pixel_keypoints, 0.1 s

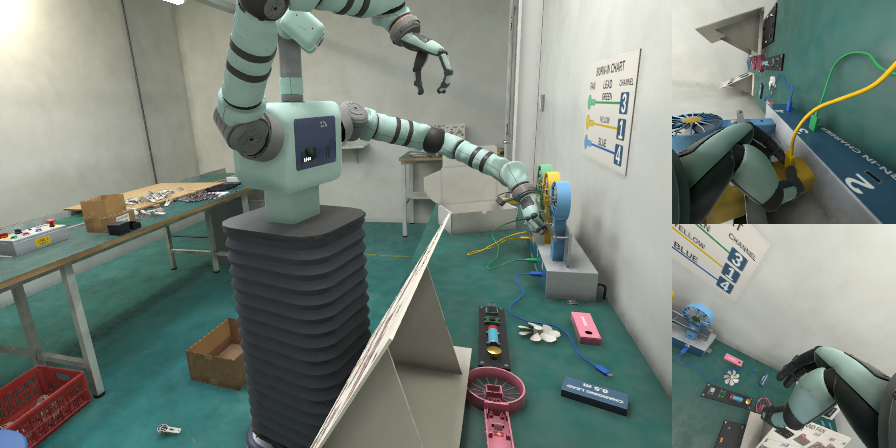R 200 -284 859, 7 96 27, 74 13 -66, 35, tips 12 15 104, 18 63 106, 4 63 105. L 597 26 1177, 60 80 1, 39 -31 87, 3, tips 18 -27 91, 15 -48 91, 6 -38 53. Base. Camera 485, -7 -96 -27

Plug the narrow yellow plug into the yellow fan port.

R595204500584298497606295502t500500500i500500500 L683461499706511498706514504t500501500i500499500m500500500 B500500500
